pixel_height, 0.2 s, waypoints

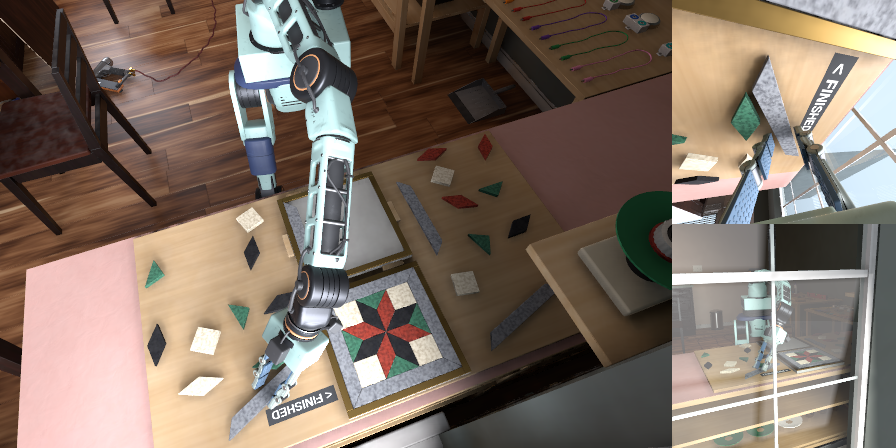R -165 830 129, -42 81 -41, 70 -1 -72, 37. Base. Camera 870, -4 86 51, 100 4 0

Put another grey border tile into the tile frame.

R268387040500500500481 B500500500
